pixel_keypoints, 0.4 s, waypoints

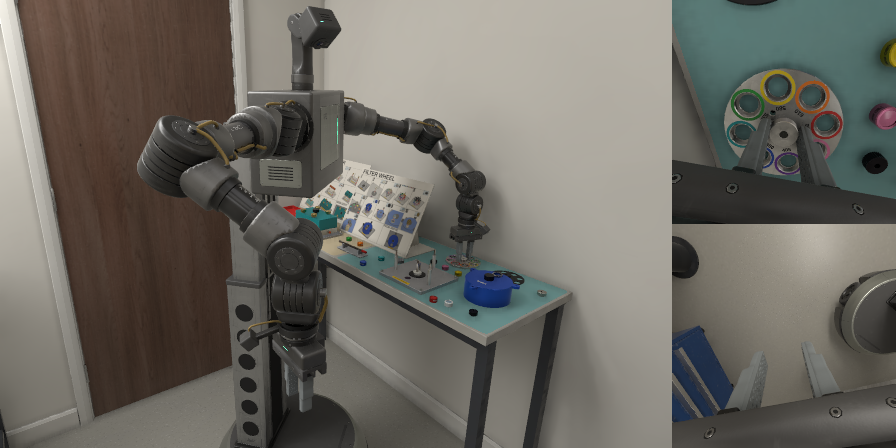R -66 307 792, -2 95 31, -55 -27 79, 39. L 478 124 1658, -1 95 30, -95 8 -29, 30. Base. Camera 639, 1 -95 -30

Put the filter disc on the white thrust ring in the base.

R462667500 L629462475623512472628509479 B500500500
